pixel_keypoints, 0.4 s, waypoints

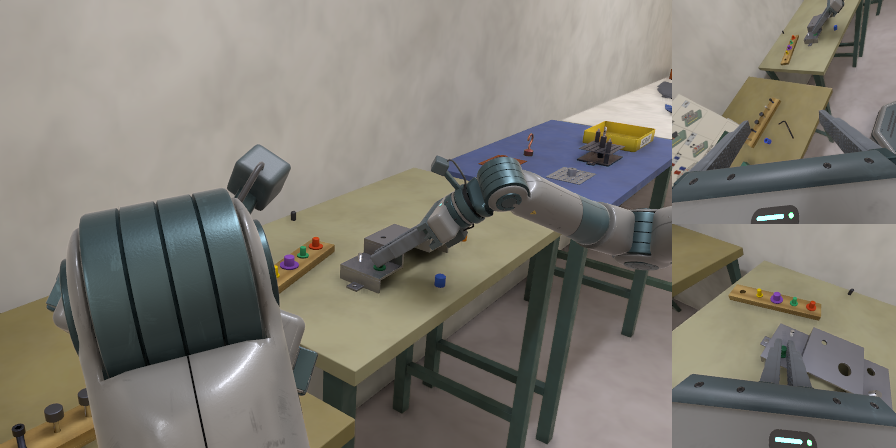R 82 59 1153, -72 48 50, 37 -35 86, 10. L -114 99 499, -19 28 94, 94 34 8, 128. Base. Camera 544, 2 -93 -38

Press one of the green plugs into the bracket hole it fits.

R596498499540552493547538504 L350658498444732498265641498 B500500500
